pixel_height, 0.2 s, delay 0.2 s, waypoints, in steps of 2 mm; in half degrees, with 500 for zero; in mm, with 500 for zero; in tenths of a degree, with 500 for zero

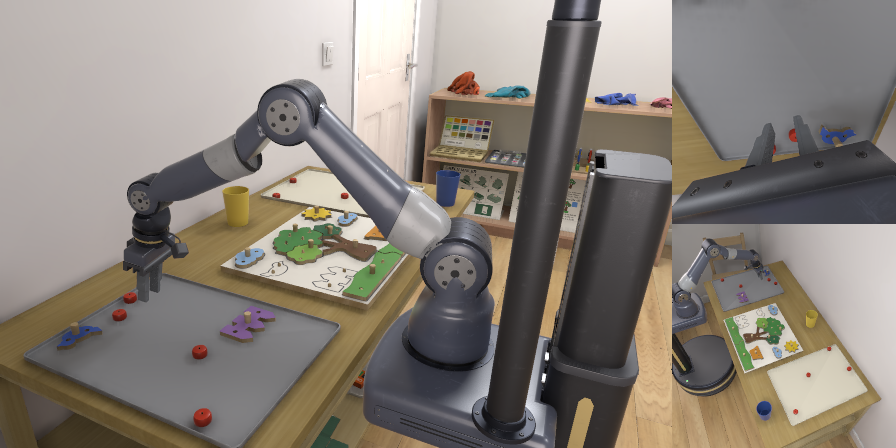R -388 544 917, -17 98 5, -27 0 -96, 30. Base. Camera 1449, 0 39 92, 100 -1 0

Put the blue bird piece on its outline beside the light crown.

R089303449501497504500 B500500500
